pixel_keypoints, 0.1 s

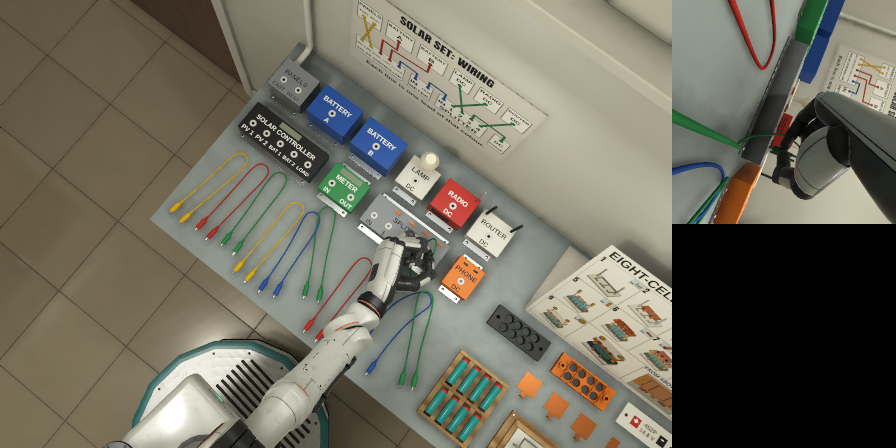R 222 71 1350, 92 -15 37, -22 -96 16, 0, tips 24 53 155, 26 78 157, 9 64 89, -14 61 79, -31 59 72. Base. Camera 1404, 1 -16 -99

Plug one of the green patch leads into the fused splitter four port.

R549558501597551501595538501t502511495i502489494m500500500r500500500l501500501 B500500500
